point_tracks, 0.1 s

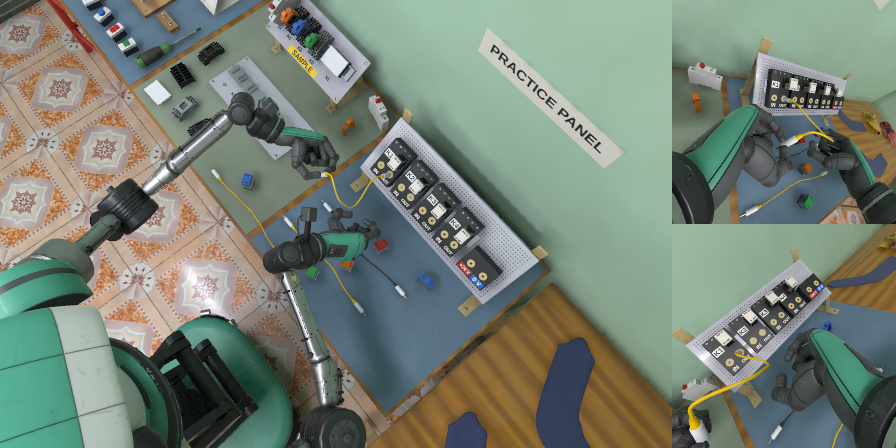R 48 -17 1043, 25 -56 79, 92 38 -2, 11, tips 18 28 106, 18 66 108, 6 43 74, -10 40 66, -21 39 59. L -25 -96 1030, 37 91 17, -82 41 -40, 0, tips 17 -35 105, 19 -55 109, 7 -45 63, -10 -43 56, -22 -42 51. Base. Camera 1125, 0 -30 -95
0: (344.3, 248.6, 0.948)
1: (350.6, 212.3, 1.043)
2: (364.0, 217.8, 1.043)
3: (0.018, 0.028, 0.106)
4: (0.018, 0.066, 0.108)
5: (0.006, 0.043, 0.074)
6: (-0.010, 0.040, 0.066)
7: (-0.021, 0.039, 0.059)
10: (301.9, 124.5, 1.010)
11: (319.4, 179.5, 1.026)
12: (327.2, 176.1, 1.034)
13: (0.017, -0.035, 0.105)
14: (0.019, -0.055, 0.109)
15: (0.007, -0.045, 0.063)
16: (-0.010, -0.043, 0.056)
17: (-0.022, -0.042, 0.051)
base: (0.000, 0.000, 0.000)

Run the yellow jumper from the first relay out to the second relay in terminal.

0: (342.5, 245.6, 0.936)
1: (342.5, 211.3, 1.036)
2: (355.8, 217.3, 1.039)
7: (-0.021, 0.039, 0.058)
10: (304.8, 139.5, 1.016)
11: (324.7, 193.2, 1.031)
12: (332.2, 189.3, 1.039)
13: (0.018, -0.041, 0.103)
14: (0.020, -0.048, 0.105)
16: (-0.010, -0.044, 0.056)
17: (-0.021, -0.041, 0.052)
